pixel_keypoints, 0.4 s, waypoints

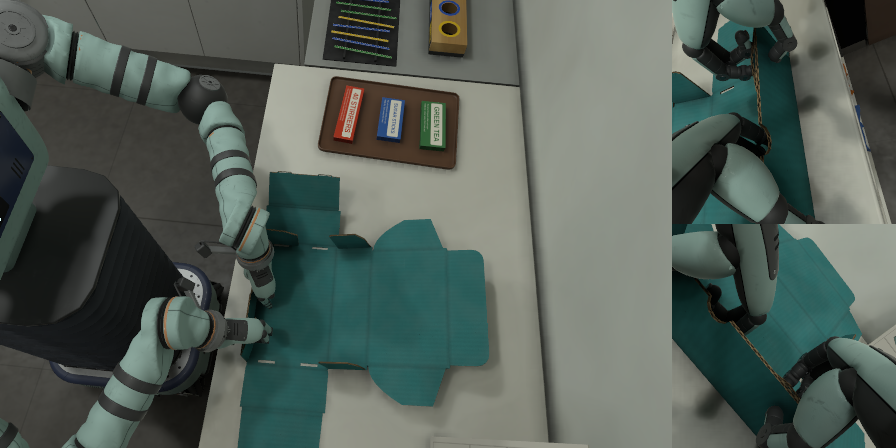R -154 208 884, -2 42 91, 100 -2 3, 7, tips 14 22 91, 16 46 92, 5 37 62. L -152 117 947, -19 11 97, -43 -90 2, 56, tips 13 6 103, 13 -88 104, 5 -37 62. Base. Camera 941, 3 -42 -91

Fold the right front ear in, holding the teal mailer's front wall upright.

R407644502411666501421667501t501508497i501494496m500500497 L426592508414560506431616508t501500500i503494497m500500500 B500500500
